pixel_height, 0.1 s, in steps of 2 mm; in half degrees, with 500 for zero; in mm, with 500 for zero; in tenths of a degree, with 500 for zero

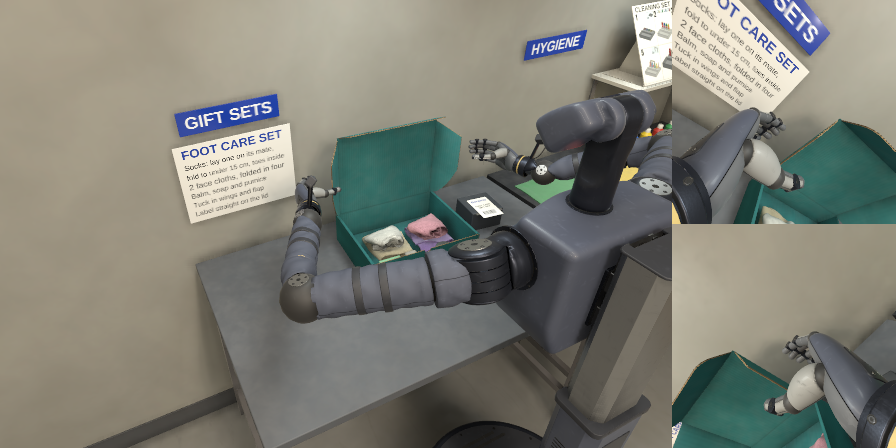R 421 712 1382, -99 0 15, 15 0 99, 78, tips 15 1 124, 21 94 125, 4 93 125, -12 93 122, -28 95 107. L -59 709 1187, 60 18 78, 79 1 -61, 78, tips 15 0 125, 21 -93 126, 4 -93 125, -13 -93 122, -27 -94 108. Base. Camera 1809, -2 58 81, 100 3 0

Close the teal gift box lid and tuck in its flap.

R470144552500495499494t500503500i500497500m500497500r500496500l500497502 L319178554497505503494t500497500i500504500m500505500r500504500l500503501 B500500500
